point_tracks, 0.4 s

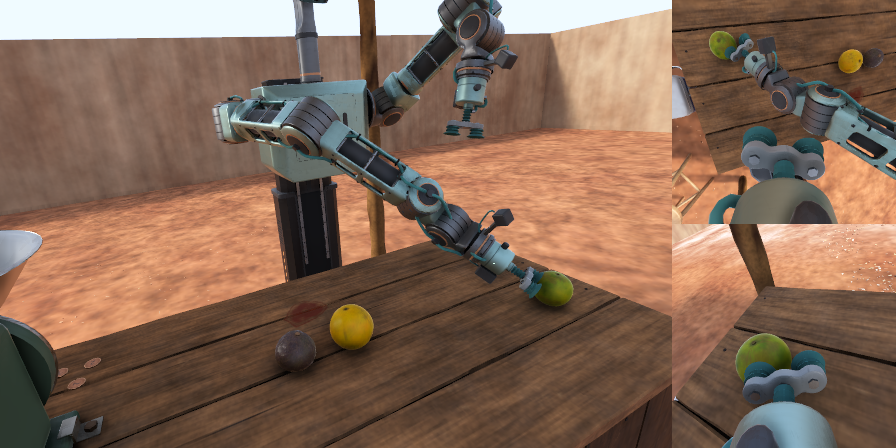R 369 112 651, 77 57 -28, -53 33 -78, 0. L 251 -174 697, -12 99 13, -99 -11 -5, 40. Camera 397, -8 -94 -33
0: (478.0, 245.3, 0.684)
1: (536.1, 281.4, 0.658)
2: (535.2, 286.5, 0.643)
10: (472.8, 71.5, 0.682)
11: (447.8, 132.9, 0.696)
12: (477.5, 136.6, 0.699)

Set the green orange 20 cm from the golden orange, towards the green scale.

0: (475.6, 237.4, 0.678)
1: (534.1, 274.2, 0.650)
2: (533.0, 279.0, 0.635)
10: (473.2, 71.6, 0.682)
11: (448.1, 133.1, 0.696)
12: (477.9, 136.9, 0.699)
